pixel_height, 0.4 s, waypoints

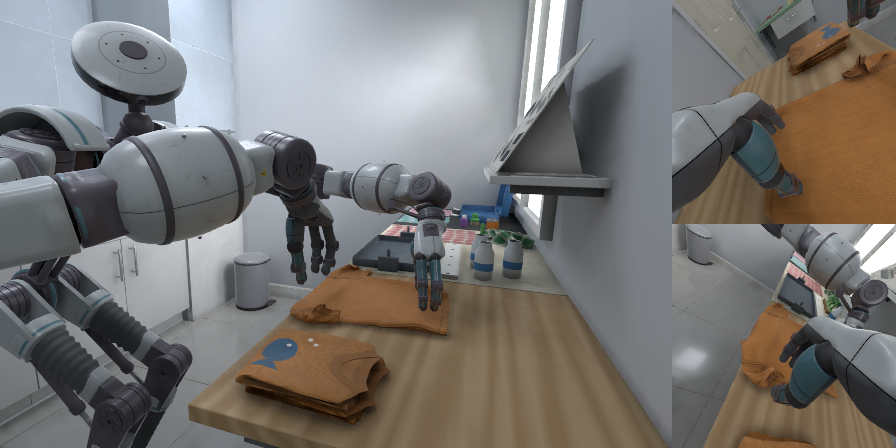R -48 235 730, 1 100 1, 46 -1 89, 45, tips 22 25 153, 30 91 155, 6 91 154. L 206 319 830, 0 100 -1, 8 1 100, 98, tips 21 1 153, 30 -117 155, 5 -117 154. Base. Camera 358, 0 19 98, 100 -1 0

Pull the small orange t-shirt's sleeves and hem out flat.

R309267125500489500499t500499500i500500500m500500500 L422299021500500500500t500499500i500500500m500500500 B500500500
